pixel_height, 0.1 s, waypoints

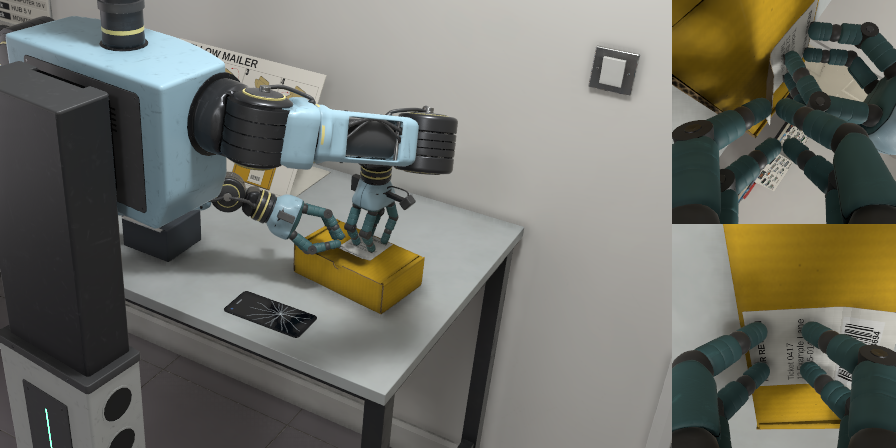R 112 903 1526, 0 100 1, -64 1 -77, 25, tips 19 -20 131, 19 21 131, -19 21 131, -19 -20 131. L 39 875 1479, 92 39 -3, 36 -82 44, 2, tips 19 1 129, 19 -17 130, -19 -10 131, -19 7 131. Base. Camera 986, 2 50 87, 100 -5 0

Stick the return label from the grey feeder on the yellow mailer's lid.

R370241075499500500502t500498501i500500499m500500499r500498501 L334236111500500500521t500512501i500490500m500495500r500508500 B500500500
